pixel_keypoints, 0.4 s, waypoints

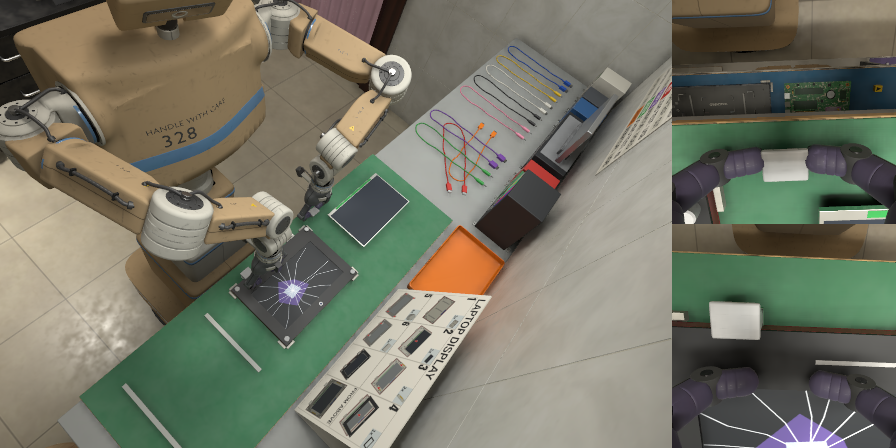R -185 136 1041, -20 48 85, 65 -59 48, 31, tips 0 -24 131, 0 24 131. L -70 -34 1178, -21 48 85, 65 -59 48, 23, tips 0 21 129, 0 -19 130. Base. Camera 1012, 21 -48 -85

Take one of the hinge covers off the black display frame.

R430550507419589503437565509t500495503i500508504 L482449501481474503470490499t500505500i500496500 B500500500
